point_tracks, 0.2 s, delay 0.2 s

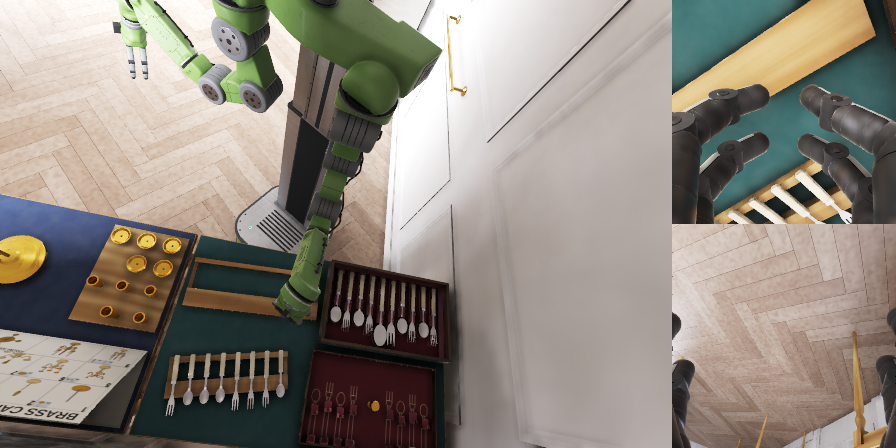R -695 -581 1091, -48 25 84, 28 95 -12, 126, tips 18 -74 147, 18 74 147, -18 74 147, -18 -74 147. L -141 267 974, -23 42 88, 77 62 -10, 19, tips 19 17 147, 18 -17 146, -18 -18 147, -18 18 146. Base. Camera 1100, 22 -42 -88
0: (132.3, 28.5, 0.990)
1: (130.1, 36.6, 1.100)
2: (138.4, 74.0, 1.082)
3: (0.018, -0.074, 0.147)
4: (0.018, 0.074, 0.147)
5: (-0.018, 0.074, 0.147)
6: (-0.018, -0.074, 0.147)
10: (293.7, 301.4, 0.869)
11: (294.1, 313.5, 0.972)
12: (284.6, 305.3, 0.976)
13: (0.019, 0.017, 0.147)
14: (0.018, -0.017, 0.146)
15: (-0.018, -0.018, 0.147)
16: (-0.018, 0.018, 0.146)
base: (0.000, 0.000, 0.000)

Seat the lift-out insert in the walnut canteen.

0: (132.5, 28.8, 0.991)
1: (130.3, 36.8, 1.101)
2: (138.5, 74.2, 1.083)
10: (296.4, 304.2, 0.866)
11: (297.7, 317.0, 0.969)
12: (286.0, 307.4, 0.973)
13: (0.019, 0.023, 0.147)
14: (0.018, -0.023, 0.146)
15: (-0.018, -0.024, 0.147)
16: (-0.018, 0.024, 0.146)
base: (0.000, 0.000, -0.001)
